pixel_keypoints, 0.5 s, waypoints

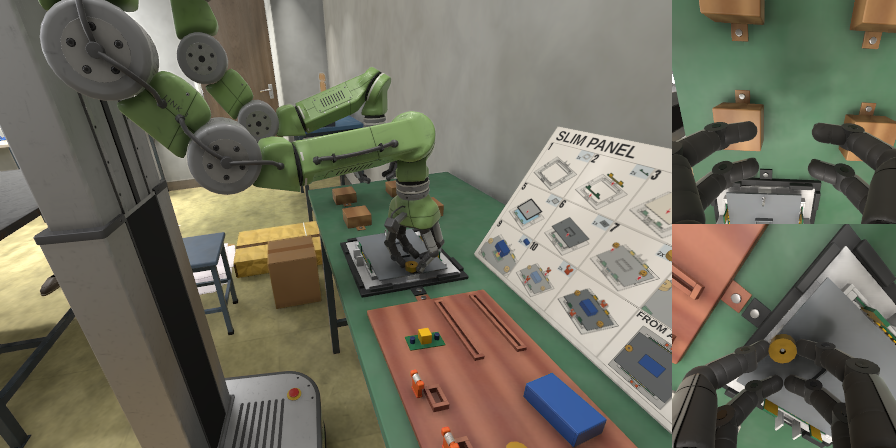R 163 73 705, 14 87 48, -78 -20 59, 21, tips 18 -20 146, 18 18 146, -18 7 143, -18 -9 143. L 116 -124 982, 8 90 42, 98 -15 15, 45, tips 19 30 130, 18 -30 130, -18 -30 130, -18 30 130. Base. Camera 411, -8 -90 -42

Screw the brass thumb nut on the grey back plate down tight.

R578476492582563476582552477t500503499i500496499m500506503r500493502 L538372500551432500526437499t500501500i500501500m500500500r500500500 B500500500
